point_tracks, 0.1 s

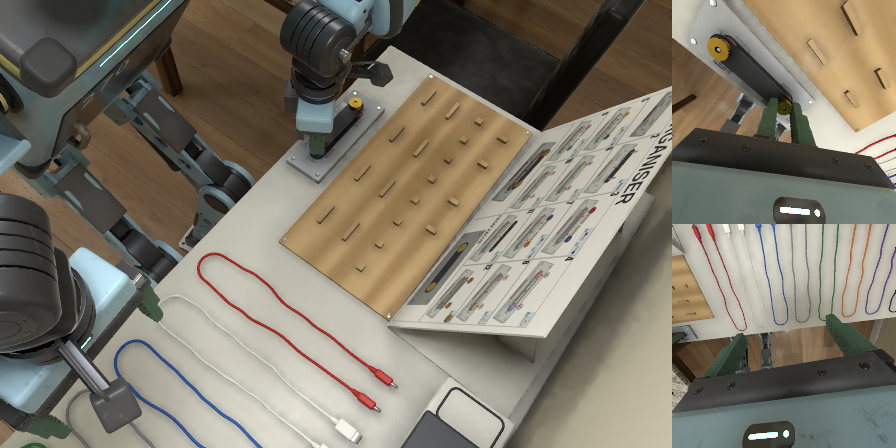R -201 122 541, -2 46 89, -53 75 -39, 110. L -27 -127 935, -3 46 89, -8 88 -46, 19. Base. Camera 813, 2 -46 -89
0: (49.4, 320.3, 0.435)
1: (151.9, 304.2, 0.567)
2: (49.8, 430.0, 0.516)
10: (317.1, 85.6, 0.828)
11: (315.6, 149.0, 0.926)
12: (318.2, 127.8, 0.944)
base: (0.000, 0.000, 0.000)

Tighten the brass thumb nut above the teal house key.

0: (49.3, 320.4, 0.434)
1: (151.9, 304.3, 0.567)
2: (49.7, 430.1, 0.516)
10: (317.1, 86.3, 0.829)
11: (311.2, 145.5, 0.929)
12: (322.6, 132.0, 0.941)
